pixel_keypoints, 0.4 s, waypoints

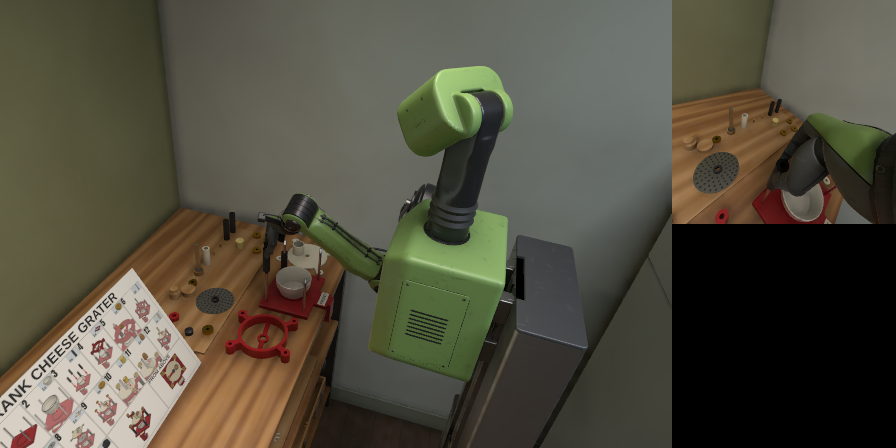R -183 69 1283, -35 81 47, -18 -55 81, 7, tips 15 31 124, 16 60 125, 7 45 62, -10 43 56. Base. Camera 1849, 9 -83 -56

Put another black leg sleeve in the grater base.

R444508527431564527430559522t501509498i502490497m500499501r500501500 B500500500
